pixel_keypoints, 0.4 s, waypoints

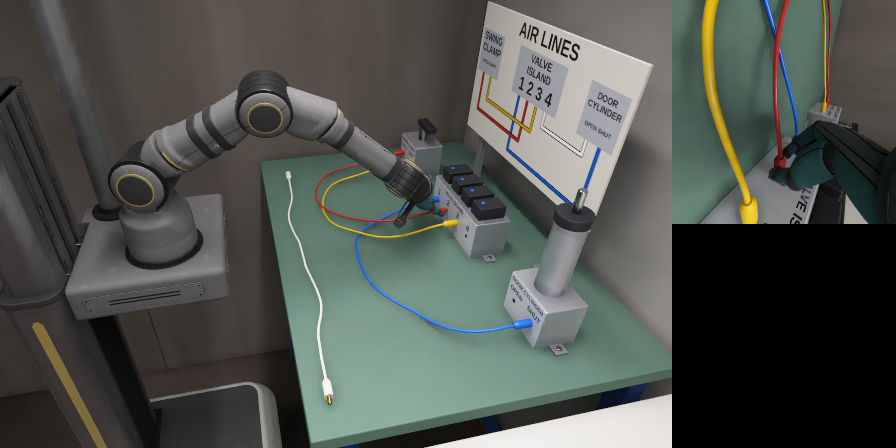R 240 -29 1103, 75 50 44, -25 -40 88, 1, tips 12 31 104, 13 52 105, 6 38 53. Base. Camera 655, 0 -82 -58

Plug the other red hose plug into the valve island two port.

R566440500603484497597477503t500498500i500502500m500499501 B500500500
